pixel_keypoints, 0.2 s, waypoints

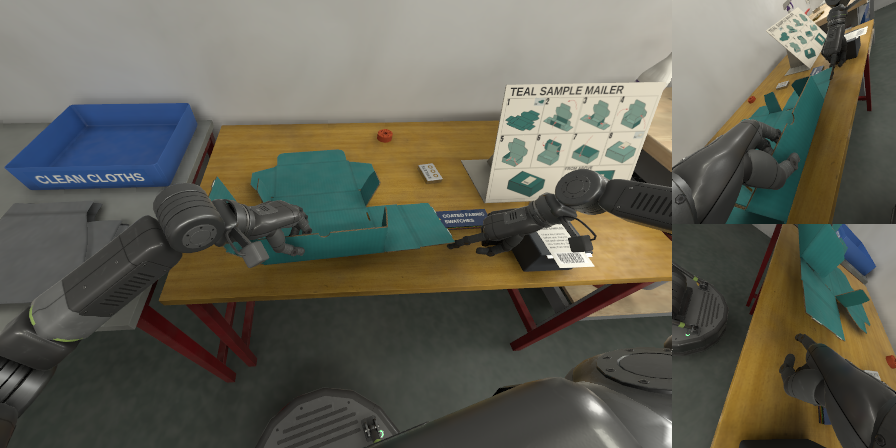R 373 71 660, 15 66 74, -95 -11 29, 0, tips 31 81 91, 27 144 96, 5 40 64, -9 37 59, -21 37 55. L -82 46 549, 17 60 78, -63 67 -38, 0, tips 32 -48 119, 25 -57 121, 5 -39 110, -12 -105 122, -28 -103 103. Base. Head -17 48. Camera 572, 2 -63 -78

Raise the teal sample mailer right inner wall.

R666501525655549524646547523t500500500i500500500m500500501r500500500l500500500 L437474500455538499462527499t490477486i497513494m501504498r500500500l500500500 B500500500 E501500
